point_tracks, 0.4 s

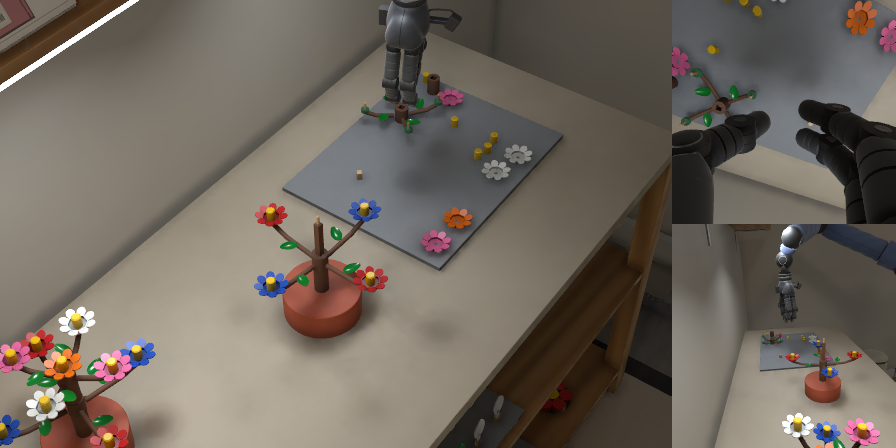R 123 -237 1928, 3 71 70, -30 67 -68, 25, tips 0 -25 177, 15 23 178, -15 23 178. Base. Camera 1390, -3 -70 -71
0: (407.7, 26.7, 1.844)
1: (409.9, 77.3, 1.943)
2: (403.1, 92.9, 1.912)
3: (0.000, -0.025, 0.177)
4: (0.015, 0.023, 0.178)
5: (-0.015, 0.023, 0.178)
base: (0.000, 0.000, 0.000)

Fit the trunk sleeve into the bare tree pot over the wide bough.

0: (420.6, 8.2, 1.926)
1: (422.1, 57.9, 2.025)
2: (415.8, 72.4, 1.994)
3: (0.000, -0.024, 0.177)
